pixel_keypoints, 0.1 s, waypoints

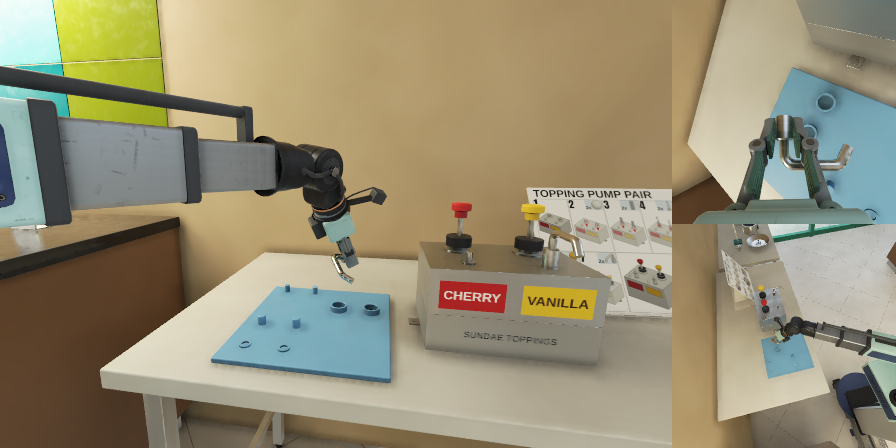R 27 67 663, 27 70 66, 32 58 -75, 21. Base. Camera 1100, 1 -98 -19

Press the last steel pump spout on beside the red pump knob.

R570440403559515397558525419 B500500500
